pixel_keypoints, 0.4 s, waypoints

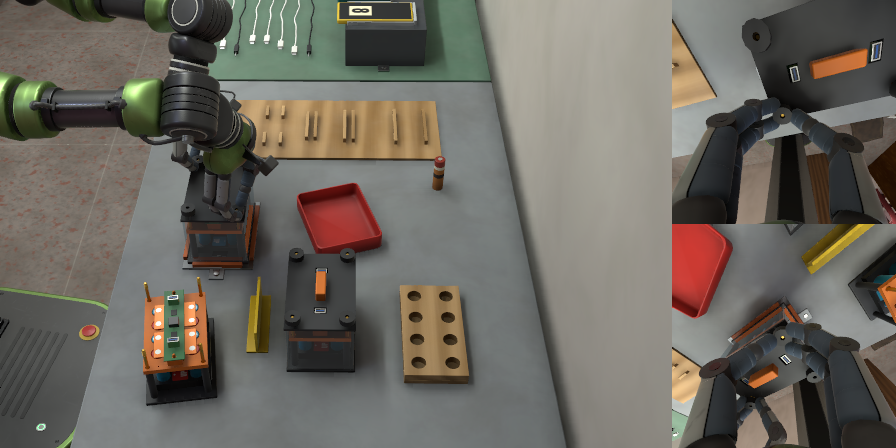R -153 -28 1315, -1 73 68, -52 58 -63, 8, tips 0 -16 143, 12 11 146, -12 8 145. L -225 -107 1406, 1 71 70, -36 66 -66, 10, tips 0 15 145, 12 -13 146, -12 -11 146. Base. Camera 1004, 0 -73 -69

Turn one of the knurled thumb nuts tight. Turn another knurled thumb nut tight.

R394378499411468496390475504t500498500i500502500m500502500 L351309500351405502370395497t500502500i500498500m500498500 B500500500
